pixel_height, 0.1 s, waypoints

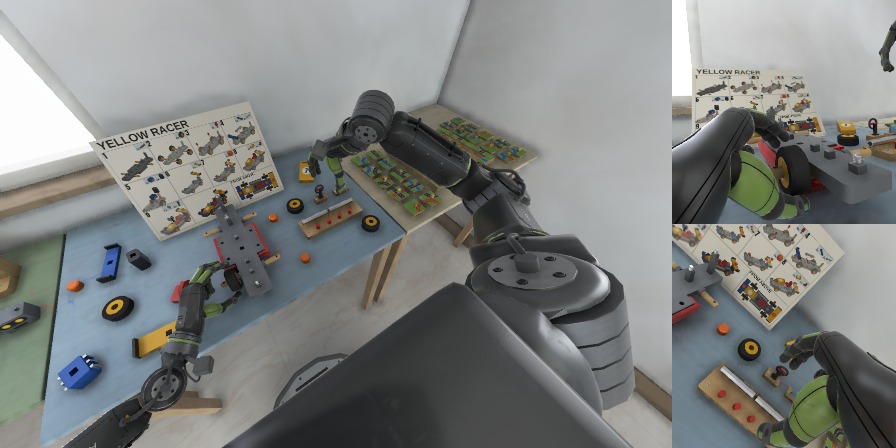R -22 381 445, 0 100 1, -68 -1 73, 74, tips 15 3 124, 24 92 125, 6 91 125, -10 40 66, -21 39 59. L -265 528 238, 38 52 77, 39 66 -64, 66, tips 15 -6 125, 24 -87 125, 7 -87 125, -10 -41 66, -21 -39 59. Base. Camera 583, 0 78 62, 100 0 0

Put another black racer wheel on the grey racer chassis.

R331182192505502493501t500500500i500500500m500500500r500500499l500500500 L222282062500500500500t499500500i500500500m499500500r500500500l501500500 B500500500
